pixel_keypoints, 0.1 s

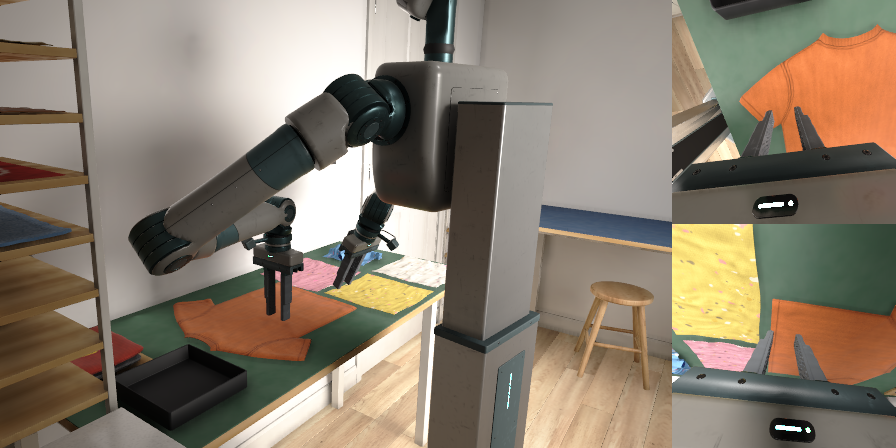R 21 168 1530, -35 81 47, -63 17 -76, 39. L -145 221 1307, -2 97 23, -78 -16 60, 39. Base. Camera 1396, 2 -97 -24

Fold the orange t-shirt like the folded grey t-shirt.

R521537500 L443563498435626498452636498
